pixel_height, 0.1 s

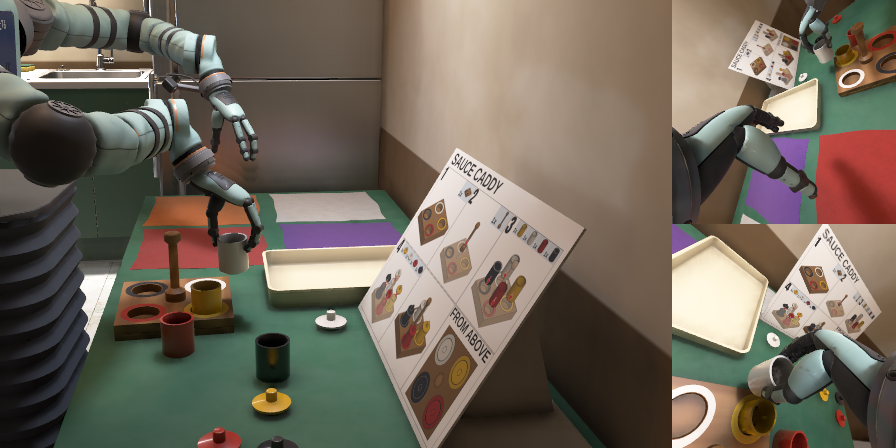R -153 358 1069, 0 100 0, 96 0 -26, 40, tips 13 12 105, 18 64 105, 3 65 105. L -198 282 1381, 0 100 0, -75 0 66, 81, tips 13 10 103, 18 -89 104, 3 -89 105. Base. Camera 483, 0 29 96, 100 -1 0

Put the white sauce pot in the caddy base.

R227236125500503499485t500507499i500496499m500497500 L230151201t500500500 B500500500
